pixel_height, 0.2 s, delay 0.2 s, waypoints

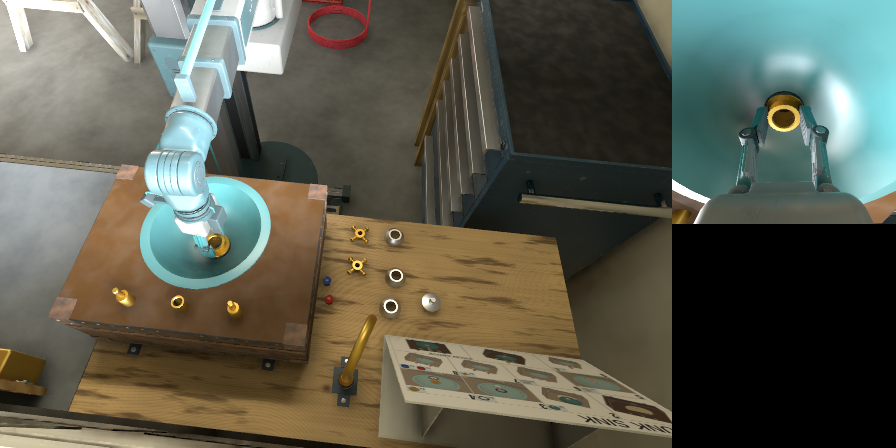R -234 706 357, 0 100 0, 22 0 98, 40. Camera 823, 3 87 49, 100 -3 0

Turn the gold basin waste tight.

R212241118500619499490
